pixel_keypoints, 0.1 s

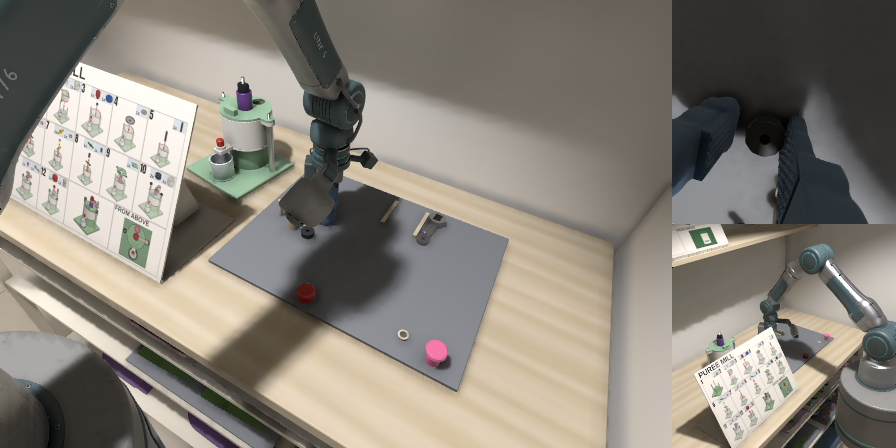R -18 -13 789, -6 73 68, -5 68 -73, 33. Base. Camera 546, 6 -73 -68

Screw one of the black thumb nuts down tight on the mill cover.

R493415500491481491489498509 B500500500
